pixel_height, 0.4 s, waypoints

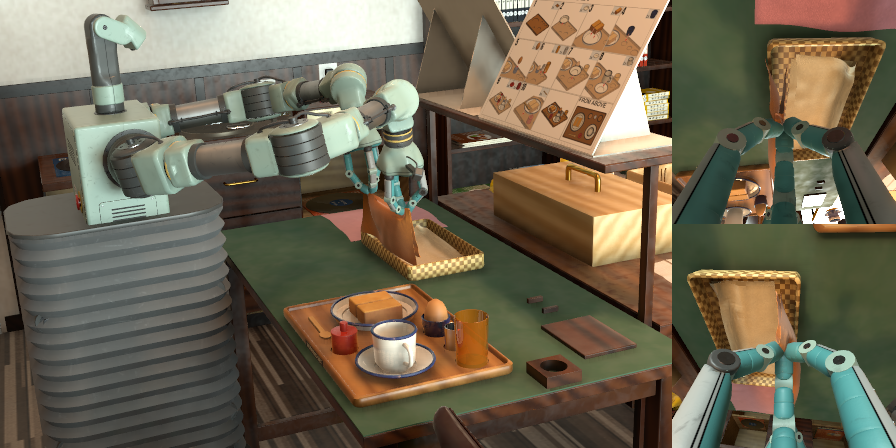R 107 550 1844, 4 98 20, -98 1 19, 0, tips 0 -9 145, 7 5 145, -4 2 144. L 44 551 2027, 15 98 -13, 66 0 75, 0, tips 0 8 147, 6 -5 147, -5 -2 147. Base. Camera 702, -2 30 95, 100 6 0

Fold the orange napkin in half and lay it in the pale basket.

R400208150499500501500t500504498i495497497m503498498 L367187150t500492496i492507495m509505495 B500500500
